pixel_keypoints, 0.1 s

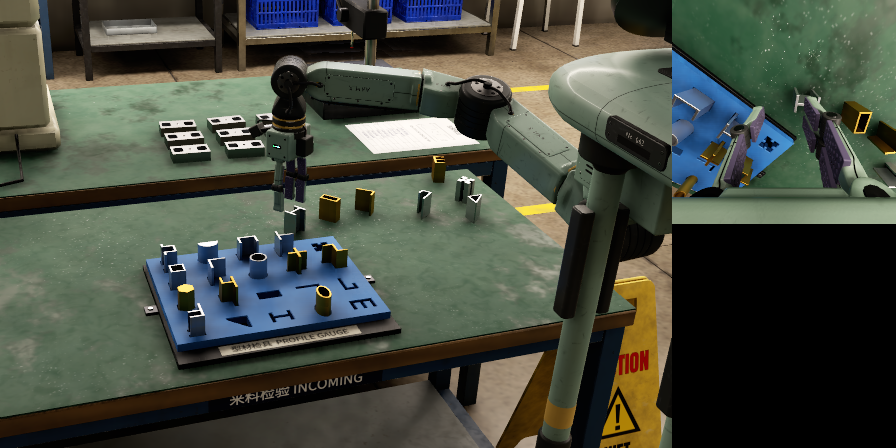R -97 -53 1844, -5 90 44, 48 -36 80, 50. Base. Camera 851, 4 -90 -44

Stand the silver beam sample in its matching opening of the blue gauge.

R460369514448461515468444513 B500500500
